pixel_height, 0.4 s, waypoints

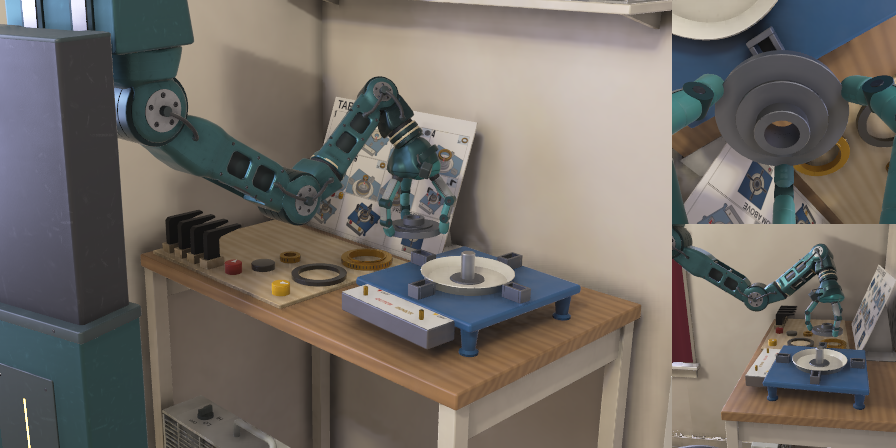R 143 517 1682, 1 100 -4, -93 2 36, 96, tips 0 -58 152, 48 28 152, -47 27 152. Base. Camera 646, 0 29 96, 100 0 0

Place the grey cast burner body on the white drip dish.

R462231147502544497485t500515499i476486496m523487496 B500500500
